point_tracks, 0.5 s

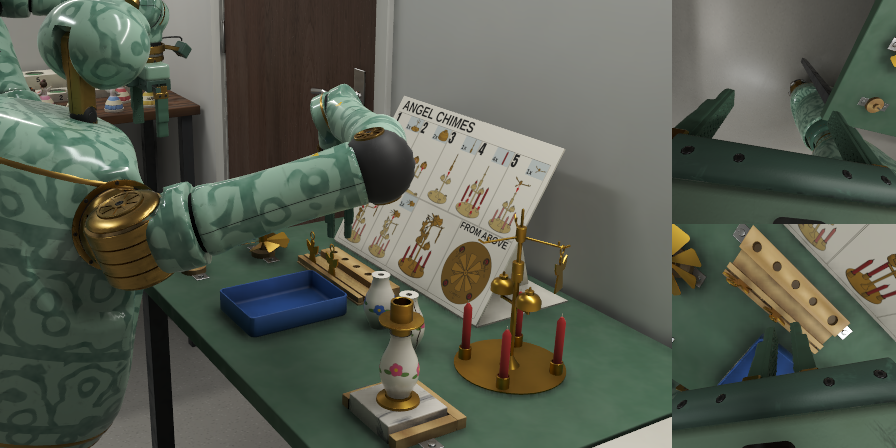R 6 8 1517, 1 85 53, 100 4 -8, 17. L -355 -192 1757, -1 94 35, 54 30 -79, 110. Base. Camera 636, 1 -94 -35
0: (338.0, 163.8, 1.454)
1: (327.5, 227.7, 1.519)
2: (349.6, 228.5, 1.516)
10: (145.5, 59.9, 1.715)
11: (162.5, 130.1, 1.706)
12: (136.6, 115.6, 1.808)
base: (0.000, 0.000, 0.000)

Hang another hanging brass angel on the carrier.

0: (338.3, 166.1, 1.455)
1: (327.1, 229.5, 1.521)
2: (349.2, 230.3, 1.519)
10: (145.5, 59.8, 1.715)
11: (162.5, 130.1, 1.706)
12: (136.6, 115.6, 1.808)
